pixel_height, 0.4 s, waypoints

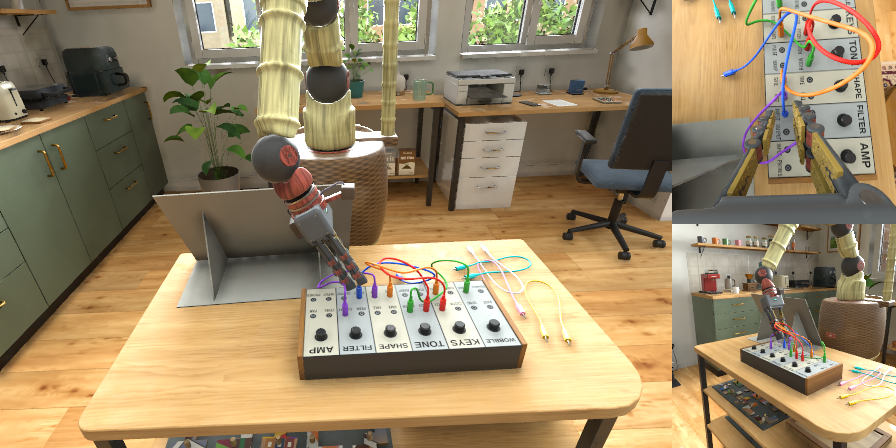R 17 454 628, 46 89 2, 2 1 -100, 26. Base. Camera 576, -2 48 88, 100 4 0

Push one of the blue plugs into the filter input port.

R345241192500508503500 B500500500
